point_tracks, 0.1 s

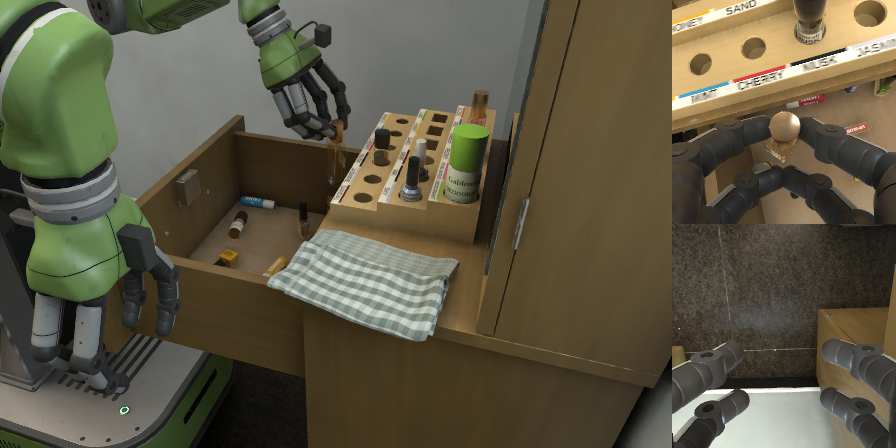R -187 107 468, -1 82 57, 30 -54 78, 50, tips 18 -33 147, 18 33 147, -18 33 147, -18 -33 147. L -13 -144 801, 48 79 37, -53 60 -60, 12, tips 19 14 146, 18 -14 146, -18 -5 145, -18 5 145. Base. Camera 564, 1 -82 -57
0: (87.8, 234.2, 0.399)
1: (96.6, 374.2, 0.440)
2: (145.8, 316.8, 0.495)
3: (0.018, -0.033, 0.147)
4: (0.018, 0.033, 0.147)
5: (-0.018, 0.033, 0.147)
6: (-0.018, -0.033, 0.147)
10: (285.0, 55.4, 0.756)
11: (320.5, 133.0, 0.791)
12: (331.9, 122.4, 0.810)
13: (0.019, 0.014, 0.146)
14: (0.018, -0.014, 0.146)
15: (-0.018, -0.005, 0.145)
16: (-0.018, 0.005, 0.145)
base: (0.000, 0.000, 0.000)

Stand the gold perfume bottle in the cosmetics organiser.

0: (87.7, 234.0, 0.399)
1: (96.4, 374.2, 0.440)
2: (145.8, 316.4, 0.495)
3: (0.018, -0.034, 0.146)
10: (305.3, 12.2, 0.717)
11: (336.1, 96.2, 0.765)
12: (345.3, 89.6, 0.774)
13: (0.019, -0.005, 0.137)
14: (0.018, 0.013, 0.132)
15: (-0.018, 0.018, 0.131)
16: (-0.018, -0.019, 0.131)
